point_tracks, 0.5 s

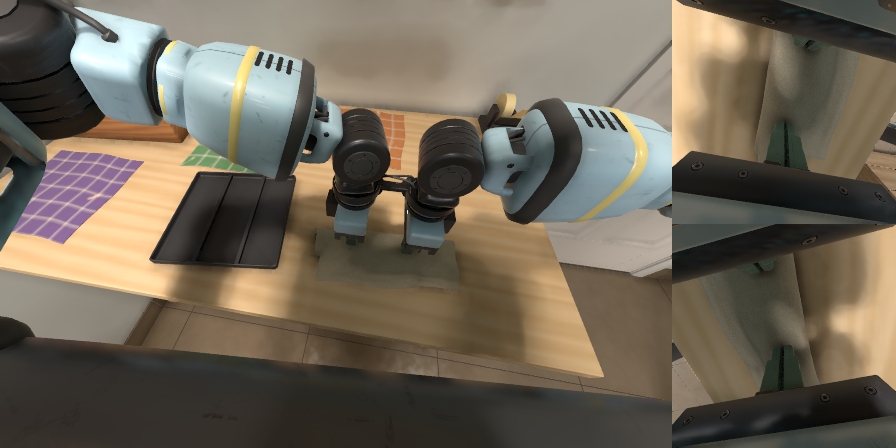R 137 42 456, 1 57 82, 18 -81 56, 3. L 31 26 467, 1 58 81, -18 80 -57, 2. Base. Head 5 55. Camera 431, 0 -57 -82
0: (425.6, 205.2, 0.357)
1: (406.7, 250.2, 0.449)
2: (406.8, 239.7, 0.462)
10: (354.4, 194.7, 0.370)
11: (350.2, 241.1, 0.461)
12: (351.8, 231.7, 0.474)
base: (0.000, 0.000, 0.000)
head: (0.087, 0.961)

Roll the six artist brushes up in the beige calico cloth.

0: (424.8, 198.0, 0.367)
1: (406.6, 244.5, 0.457)
2: (406.7, 233.0, 0.472)
10: (355.5, 188.8, 0.378)
11: (350.9, 236.3, 0.468)
12: (352.8, 225.6, 0.483)
